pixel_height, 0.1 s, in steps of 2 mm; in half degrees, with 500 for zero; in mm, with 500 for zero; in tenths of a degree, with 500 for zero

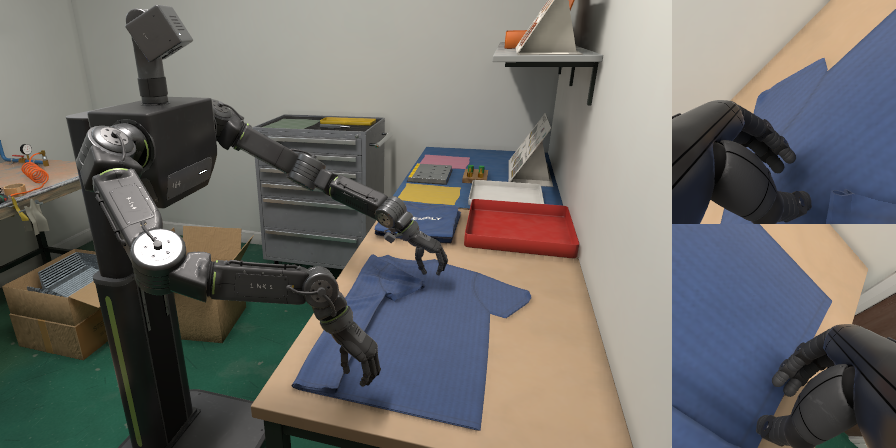R 26 640 807, -15 99 5, 94 16 -31, 26, tips 13 20 105, 18 59 105, 4 59 105, -11 59 102, -23 61 92. L 253 640 1238, 14 99 -5, -94 15 31, 25, tips 13 -20 105, 17 -58 105, 3 -58 105, -10 -59 102, -23 -60 92. Base. Camera 1496, -1 37 93, 100 2 0

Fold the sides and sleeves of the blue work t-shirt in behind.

R361360442496500489501t500500500i500500500m500500500r500500500l500500500 L431260442500500500501t500500500i500500500m500500500r500500500l500500500 B500500500
